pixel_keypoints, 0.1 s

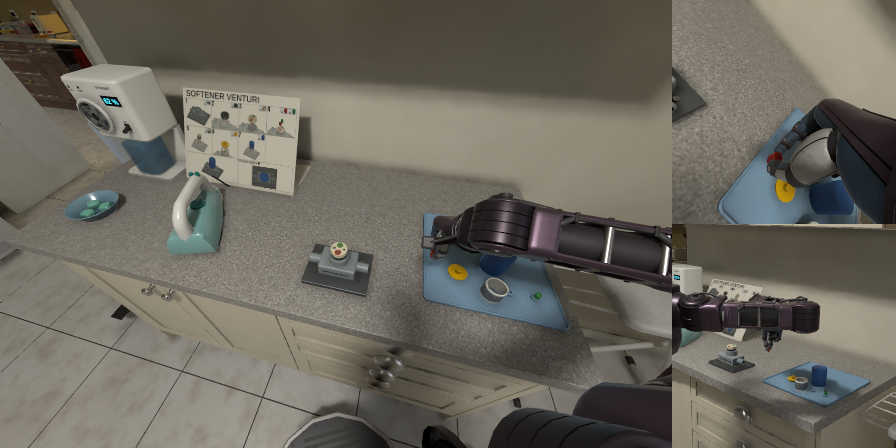R 206 56 503, 1 69 72, 8 -72 69, 2, tips 13 28 104, 13 48 105, 6 38 53, -8 35 47, -18 35 43. Base. Camera 529, 0 -70 -72

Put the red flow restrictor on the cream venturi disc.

R584465501570535505569526497t501511497i502490496m500499501r500500501l500500500 B500500500
